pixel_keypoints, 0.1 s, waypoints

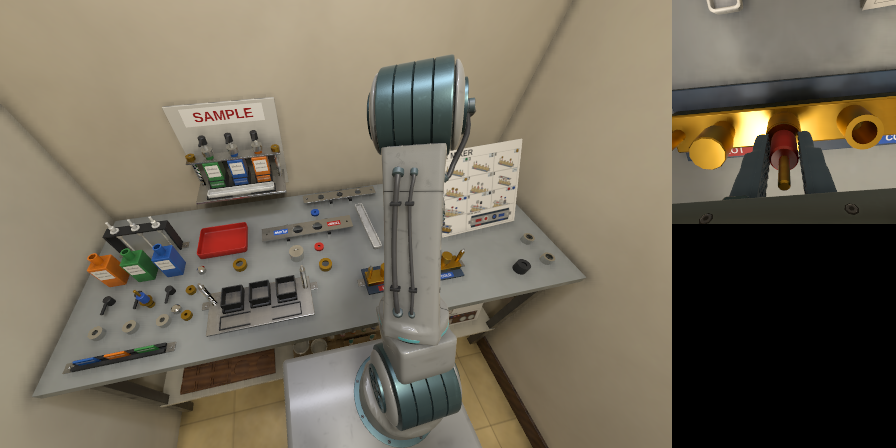R 212 114 776, 0 66 75, 98 -15 13, 23. Base. Head -12 49. Camera 736, 0 -66 -75

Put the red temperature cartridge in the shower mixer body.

R578518500559558498579552502 B500500500 E496500
